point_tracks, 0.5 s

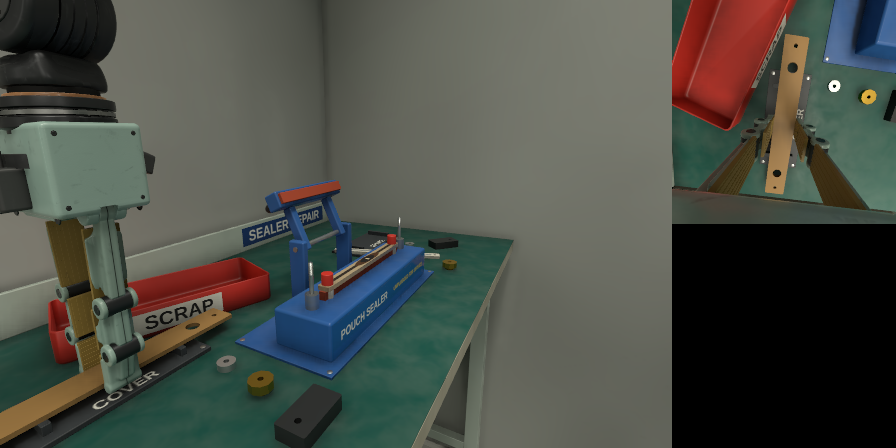R -246 142 388, 3 97 23, 85 10 -52, 40. Camera 257, -3 -97 -23
0: (85.7, 248.6, 0.360)
1: (92.3, 347.8, 0.403)
2: (121.5, 363.9, 0.373)

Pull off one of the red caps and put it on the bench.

0: (84.1, 234.8, 0.358)
1: (88.0, 334.4, 0.405)
2: (124.0, 353.2, 0.367)
